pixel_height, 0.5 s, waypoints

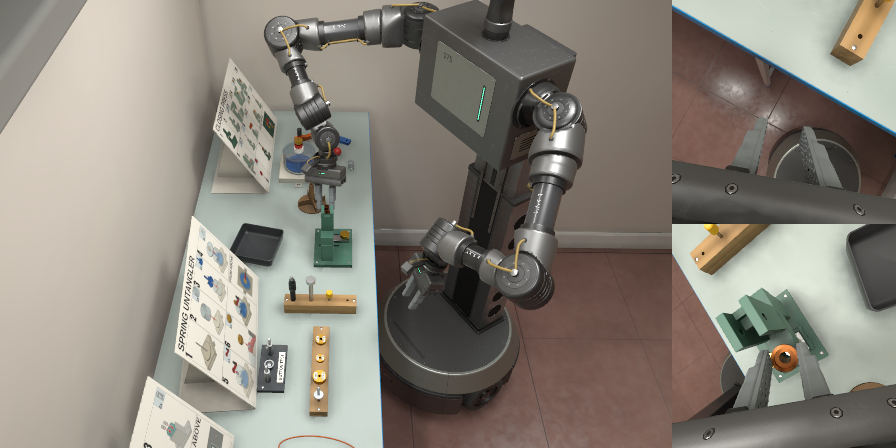R -23 1246 1325, 0 93 -37, -93 14 35, 28. L 205 1310 1033, -34 94 -10, -27 0 96, 36. Base. Camera 1404, 0 71 71, 100 -1 0

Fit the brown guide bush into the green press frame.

R325206152503500508472 L409298094 B500500500
